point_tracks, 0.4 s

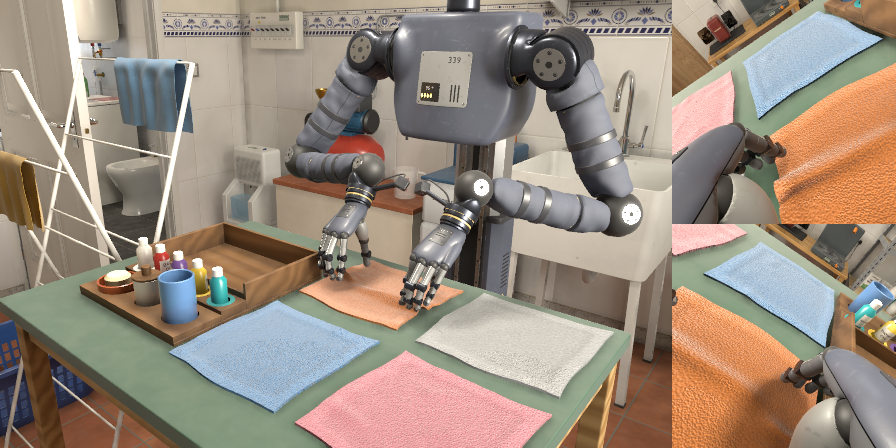R 34 92 1216, 9 97 21, -65 22 -73, 86, tips 15 -4 124, 21 95 127, 4 98 125, -12 99 122, -28 99 105. L 163 130 1102, -12 92 38, 65 -22 73, 88, tips 15 5 124, 21 -97 127, 4 -98 125, -13 -99 122, -27 -96 106. Base. Camera 507, -1 -95 -32
0: (345.9, 211.3, 1.191)
1: (366.2, 259.8, 1.255)
2: (334.8, 273.4, 1.178)
3: (0.015, -0.004, 0.124)
4: (0.021, 0.095, 0.127)
5: (0.004, 0.098, 0.125)
6: (-0.012, 0.099, 0.122)
7: (-0.028, 0.099, 0.105)
10: (430.3, 233.8, 1.056)
11: (433.8, 282.2, 1.141)
12: (403.6, 299.2, 1.062)
13: (0.015, 0.005, 0.124)
14: (0.021, -0.097, 0.127)
15: (0.004, -0.098, 0.125)
16: (-0.013, -0.099, 0.122)
17: (-0.027, -0.096, 0.106)
base: (0.000, 0.000, 0.000)

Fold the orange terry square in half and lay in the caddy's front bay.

0: (346.0, 212.9, 1.193)
1: (366.3, 261.2, 1.257)
2: (334.8, 274.9, 1.179)
3: (0.015, -0.005, 0.124)
4: (0.021, 0.100, 0.125)
6: (-0.012, 0.099, 0.121)
10: (429.2, 235.5, 1.059)
11: (432.7, 283.7, 1.143)
12: (402.4, 300.8, 1.065)
14: (0.021, -0.102, 0.125)
17: (-0.028, -0.099, 0.105)
